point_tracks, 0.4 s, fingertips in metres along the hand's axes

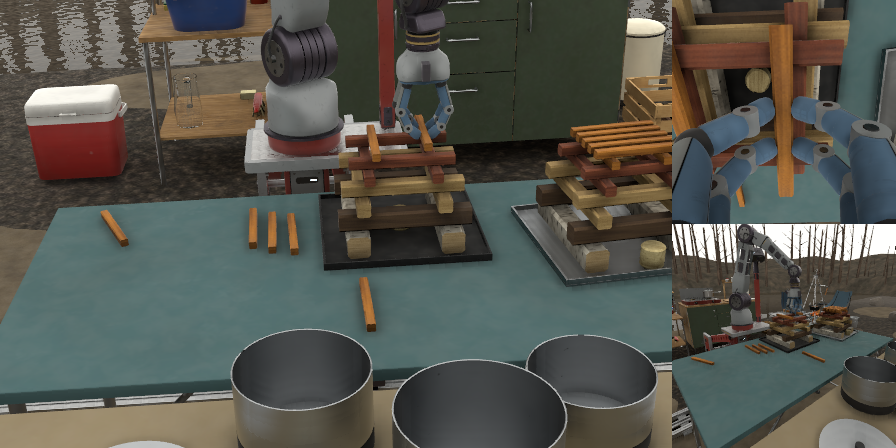R 159 -175 1740, 4 90 44, 100 -6 2, 10, tips 18 -13 146, 18 13 146, -18 13 146, -18 -13 146. Base. Camera 820, -4 -90 -44
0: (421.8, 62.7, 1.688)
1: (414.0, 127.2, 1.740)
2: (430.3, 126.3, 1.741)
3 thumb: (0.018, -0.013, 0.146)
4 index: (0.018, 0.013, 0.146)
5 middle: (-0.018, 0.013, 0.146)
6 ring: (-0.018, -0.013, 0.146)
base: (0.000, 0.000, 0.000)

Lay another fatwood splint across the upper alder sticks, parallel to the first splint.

0: (421.9, 70.3, 1.694)
1: (413.5, 134.3, 1.746)
2: (430.8, 133.4, 1.747)
3 thumb: (0.018, -0.014, 0.146)
4 index: (0.018, 0.014, 0.146)
5 middle: (-0.018, 0.014, 0.146)
6 ring: (-0.018, -0.014, 0.146)
